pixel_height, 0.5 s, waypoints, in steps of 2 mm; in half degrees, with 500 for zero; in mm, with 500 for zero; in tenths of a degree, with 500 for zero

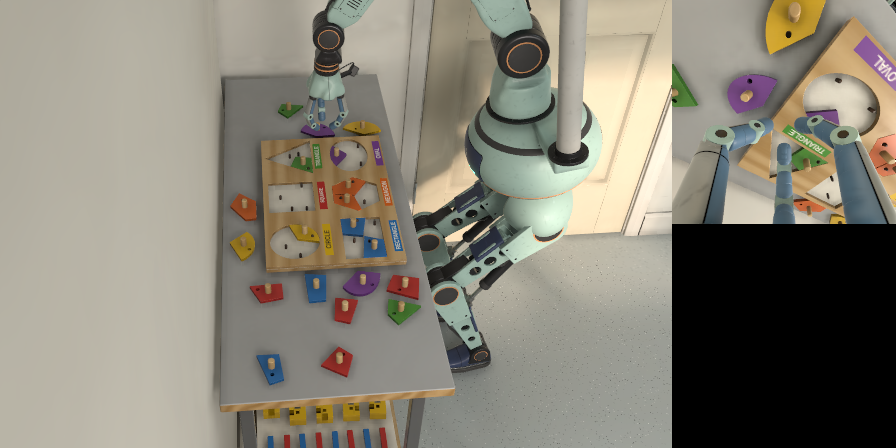R -18 1126 1617, -4 100 2, 19 3 -98, 29, tips 0 -22 147, 19 11 147, -20 12 147. Base. Camera 1952, 1 67 74, 100 -1 0

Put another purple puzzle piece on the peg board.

R312108413498526496499t500500500i500500500m500500500 B500500500
